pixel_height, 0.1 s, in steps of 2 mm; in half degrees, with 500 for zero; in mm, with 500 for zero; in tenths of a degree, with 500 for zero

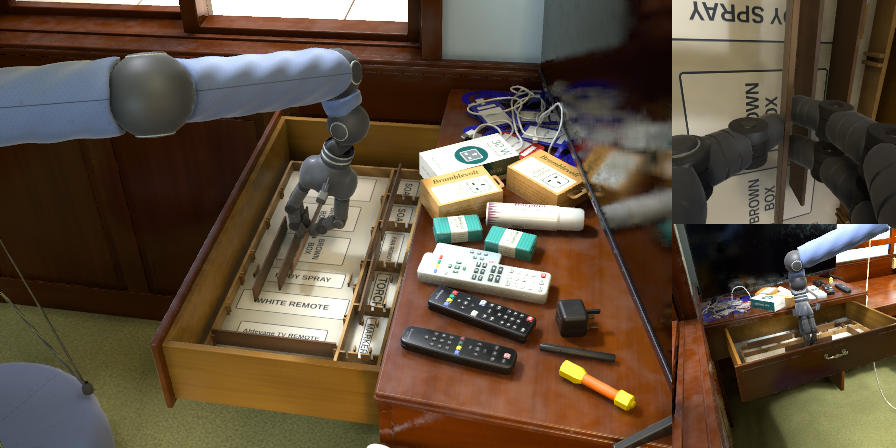R -120 1065 1391, -34 94 9, -91 -35 23, 0, tips 0 -9 176, 15 10 178, -15 10 177. Base. Camera 1823, -4 61 79, 100 7 0

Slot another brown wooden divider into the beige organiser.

R310214389497515499500t500536475i500470484m500470484 B500500500
